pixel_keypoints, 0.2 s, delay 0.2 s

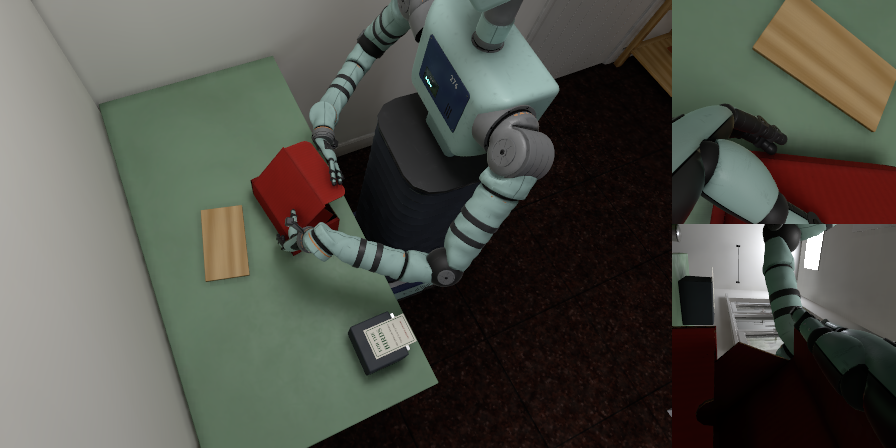R -52 -120 1262, -46 89 4, 55 32 -77, 24, tips 47 87 62, 22 122 79, 3 126 89. L -133 4 1231, -28 -62 74, 45 -76 -47, 75, tips 13 4 105, 18 -84 106, 4 -84 105. Base. Camera 1225, 7 -42 -91

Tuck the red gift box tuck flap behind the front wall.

R494390520474445528480451533t500500500i501498503m500503496 L460545503458478502442521503t498500500i500501500m500500500 B500500500
